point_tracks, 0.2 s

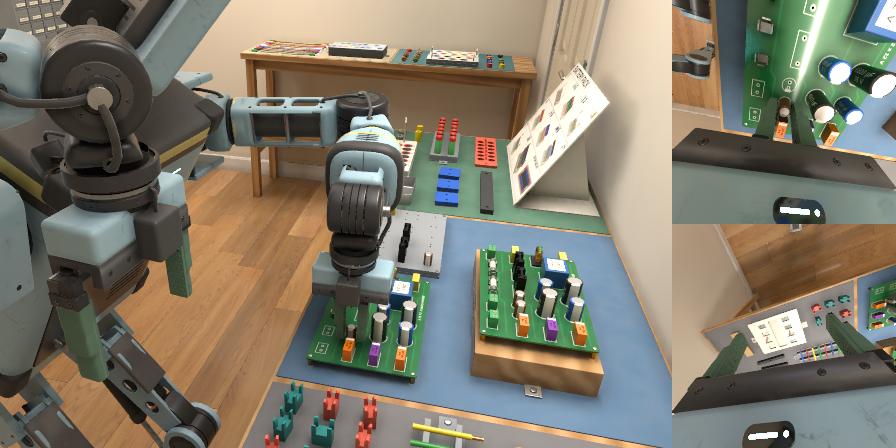R -171 84 482, -2 88 47, 33 -44 83, 110. L 23 162 836, -2 88 47, 97 12 -19, 20. Base. Camera 1423, 2 -88 -47
0: (116.7, 195.3, 0.425)
1: (87.2, 367.8, 0.427)
2: (181.8, 280.0, 0.536)
10: (352.7, 262.8, 0.780)
11: (363.1, 331.6, 0.832)
12: (337.1, 327.3, 0.840)
base: (0.000, 0.000, 0.000)

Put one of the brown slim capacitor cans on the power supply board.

0: (116.7, 195.2, 0.425)
1: (87.2, 367.7, 0.427)
2: (181.9, 279.9, 0.536)
10: (352.7, 262.8, 0.780)
11: (366.1, 332.0, 0.832)
12: (334.2, 326.8, 0.841)
